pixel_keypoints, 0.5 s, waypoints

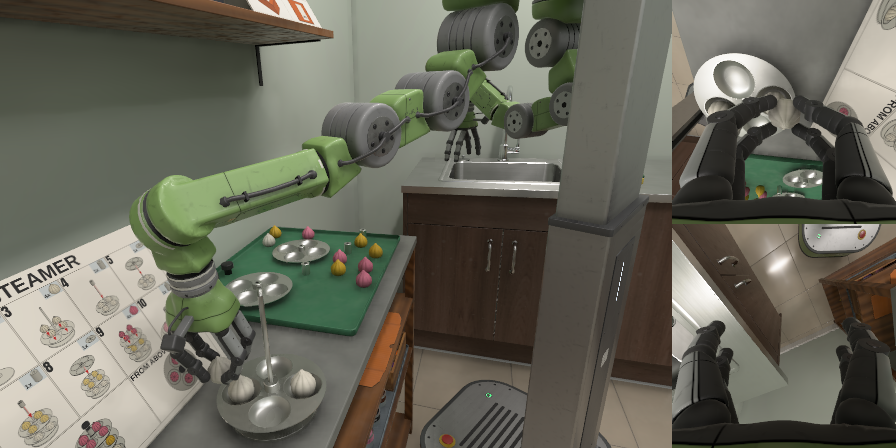R 451 -247 1452, 5 94 33, -73 27 -63, 126, tips 18 -74 147, 18 74 147, -18 74 147, -18 -74 147. L -171 209 605, 8 87 48, -99 0 17, 17, tips 19 17 146, 18 -16 146, -18 -16 146, -18 18 146. Base. Camera 490, -5 -94 -33

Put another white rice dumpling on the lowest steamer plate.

R627344500 L412636461414738452436737459t500498499i500502499m500503499r500498499
